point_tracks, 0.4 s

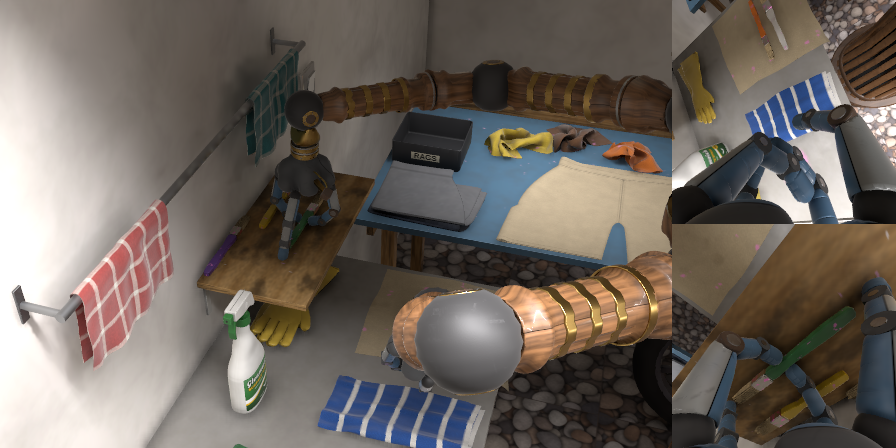R -69 -4 1858, -2 80 60, -95 -21 25, 14, tips 0 -17 162, 132 0 168, 0 17 163, -133 0 168. L 157 258 1520, 2 43 90, 100 0 -2, 38, tips 0 30 175, -27 0 110, 0 -27 179, 12 0 139. Base. Camera 2206, -1 -81 -59
0: (303.9, 176.1, 1.786)
1: (311.3, 222.7, 1.854)
2: (297.1, 219.6, 1.862)
3: (0.000, -0.017, 0.162)
4: (0.132, 0.000, 0.168)
5: (0.000, 0.017, 0.163)
6: (-0.133, 0.000, 0.168)
10: (426.2, 344.9, 1.411)
11: (436.9, 364.6, 1.519)
12: (405.2, 364.5, 1.520)
13: (0.000, 0.030, 0.175)
14: (-0.027, 0.000, 0.110)
15: (0.000, -0.027, 0.179)
16: (0.012, 0.000, 0.139)
base: (0.000, 0.000, 0.000)

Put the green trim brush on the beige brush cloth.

0: (303.9, 174.0, 1.784)
1: (308.6, 220.1, 1.853)
2: (300.1, 218.3, 1.858)
3: (0.000, -0.013, 0.160)
4: (0.123, 0.000, 0.174)
5: (0.000, 0.011, 0.158)
6: (-0.124, 0.000, 0.174)
10: (426.1, 344.8, 1.412)
11: (436.8, 364.5, 1.519)
12: (405.1, 364.4, 1.520)
14: (-0.026, 0.000, 0.114)
15: (0.000, -0.028, 0.179)
16: (0.018, 0.000, 0.129)
